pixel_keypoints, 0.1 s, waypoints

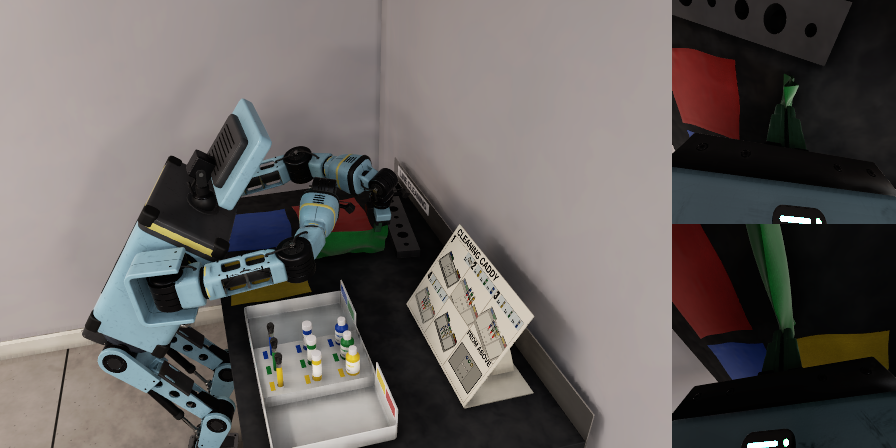R -44 29 2044, -4 64 77, 16 76 -63, 2. L 137 10 2069, -4 65 76, 16 75 -64, 2. Base. Camera 1216, -2 -85 -53

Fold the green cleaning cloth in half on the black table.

R489490491487520493489532490 L547480491544522490542511493 B500500500
